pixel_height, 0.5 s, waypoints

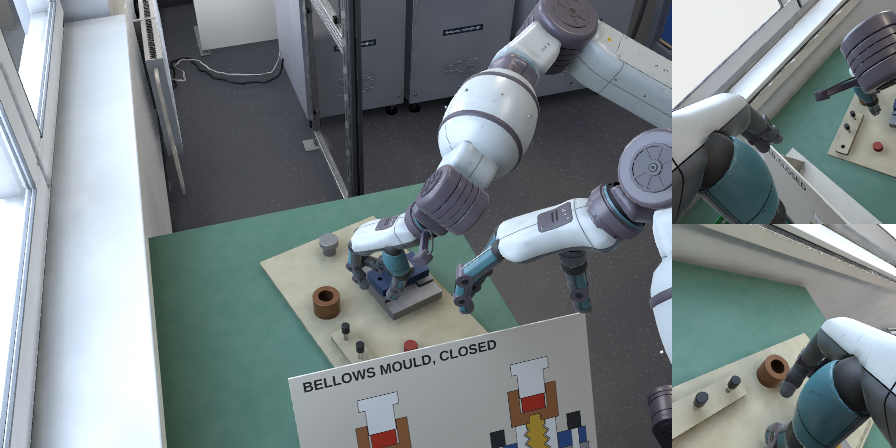R 38 878 848, 1 100 1, -86 0 50, 19, tips 22 30 153, 23 85 155, 9 55 93. L 213 654 604, 0 100 0, 99 0 -14, 119, tips 21 14 152, 30 -130 154, 6 -130 154. Camera 998, -3 65 76, 100 4 0

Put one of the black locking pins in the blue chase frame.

R362319103498450501495t500502500i500499500m499500500 L523296343
